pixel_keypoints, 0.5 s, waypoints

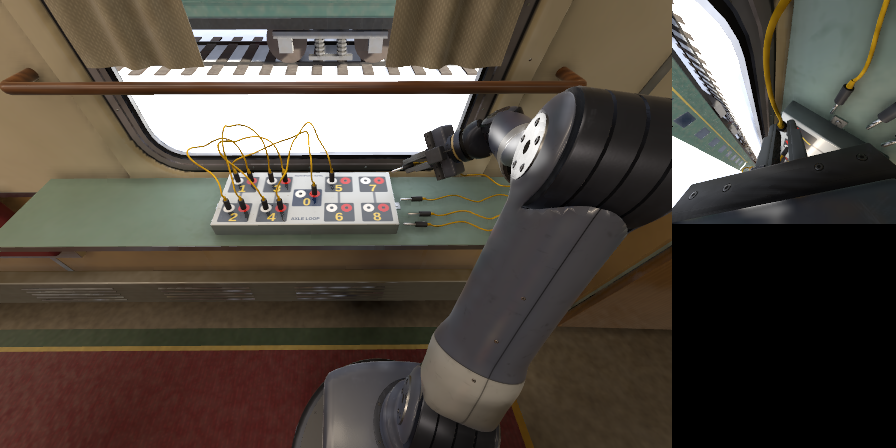R 189 -149 694, -58 12 80, 32 94 9, 12. Base. Head 0 50. Camera 521, 0 -65 -76

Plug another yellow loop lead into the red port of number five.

R598390446559407468564416471 B500500500
